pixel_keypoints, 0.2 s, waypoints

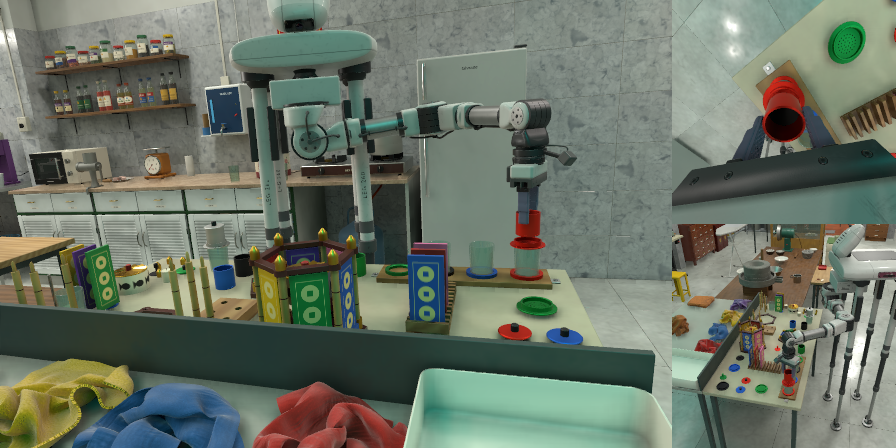R 437 -19 1030, 8 97 24, -63 23 -74, 51. Base. Camera 416, -8 -97 -24

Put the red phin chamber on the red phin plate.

R691421504693495502685504507 B500500500
